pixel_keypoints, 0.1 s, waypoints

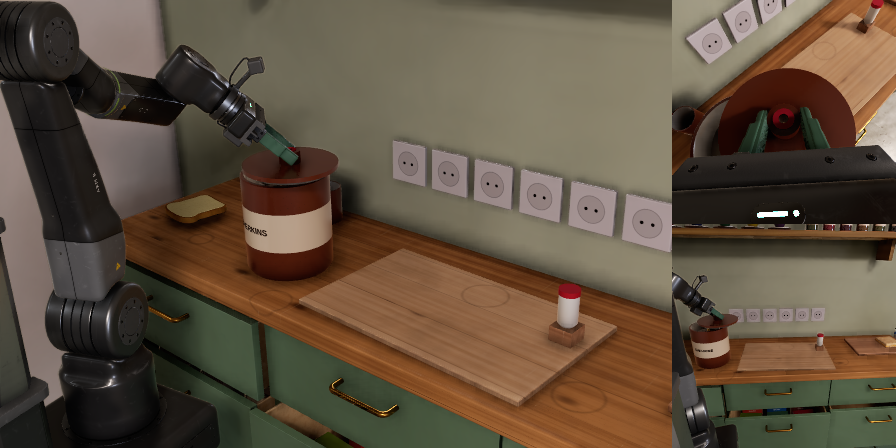R -83 -126 1487, 75 57 33, 10 39 -91, 38. Camera 718, -4 -92 -40

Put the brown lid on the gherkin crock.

R395329504448385501449397508
